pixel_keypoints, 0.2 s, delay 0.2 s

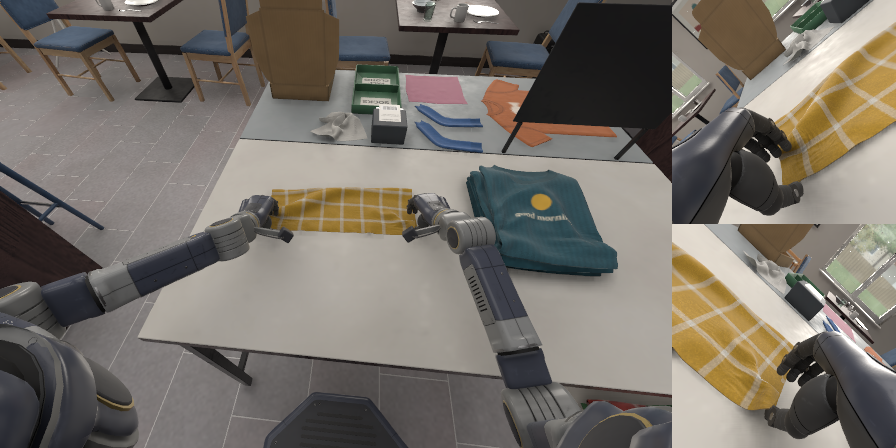R 215 -12 767, -5 34 94, -15 -93 33, 38, tips 15 21 125, 21 73 125, 4 73 126, -13 74 121, -28 76 110. L -175 -8 764, 3 34 94, -9 94 -33, 38, tips 15 -20 124, 21 -73 126, 4 -74 125, -12 -74 122, -27 -76 110. Base. Head 5 52. Camera 1430, 0 -61 -79

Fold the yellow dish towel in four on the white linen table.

R597463478583511475577475484t500493500i500507500m500507500r500507500l500507500 L420466478431513475435477484t500507500i500493500m500493500r500493500l500493500 B500500500
